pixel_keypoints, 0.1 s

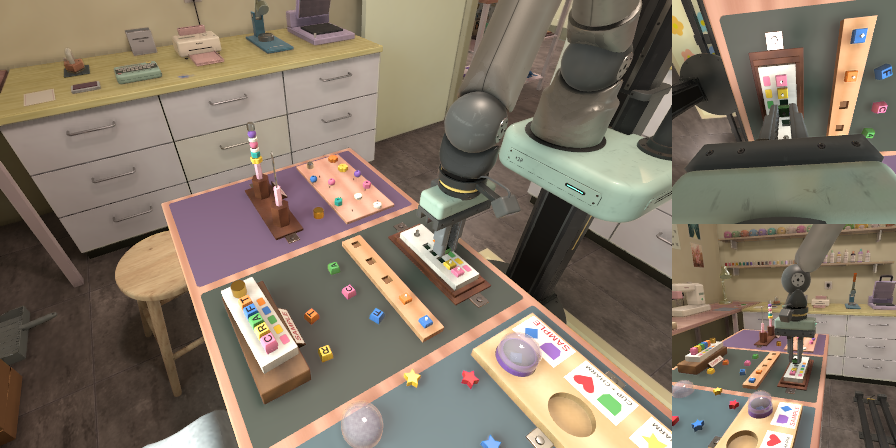R 187 37 627, 2 76 65, -87 33 -36, 15. Camera 495, -2 -76 -65

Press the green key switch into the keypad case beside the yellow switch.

R622446502612528498603535506
